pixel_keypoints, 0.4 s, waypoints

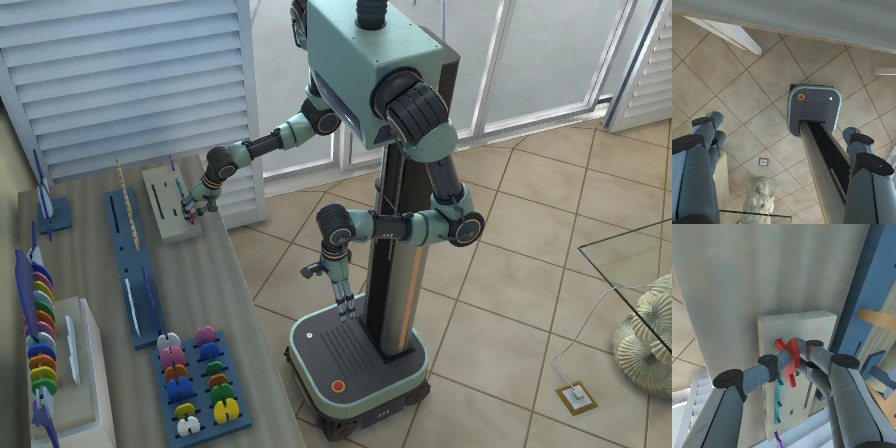R -431 -28 1835, -48 62 62, -78 2 -62, 0, tips 0 -1 141, 12 15 149, -12 15 148. L -8 165 1452, -3 69 72, -46 -65 61, 126, tips 0 75 145, 12 -74 147, -12 -74 147. Base. Camera 1375, 3 -70 -72

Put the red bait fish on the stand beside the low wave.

R373450504362487503356487503t500507497i500486495m500486495 L497551500 B500500500
